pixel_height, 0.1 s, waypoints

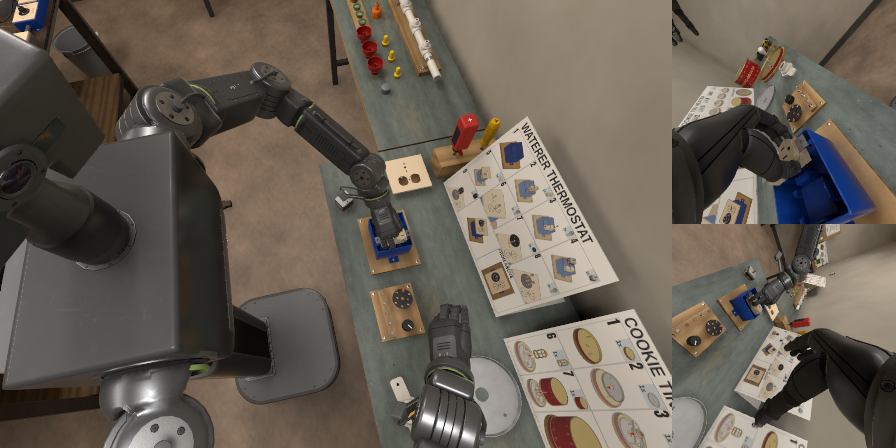R 169 639 50, 50 87 6, -12 0 99, 81, tips 13 -10 103, 18 89 104, 3 90 105, -10 90 102, -24 88 86. L 83 846 326, 19 98 -3, -27 8 96, 26, tips 12 -18 105, 20 -57 105, 5 -57 104, -9 -36 47, -18 -35 43. Base. Camera 953, -5 92 40, 100 6 0

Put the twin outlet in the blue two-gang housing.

R453341314501500499500t500500500i500500500m500500500r500500500l500500500 L385237105500500500485t502477493i499511497m500512494r501501501l501501501 B500500500
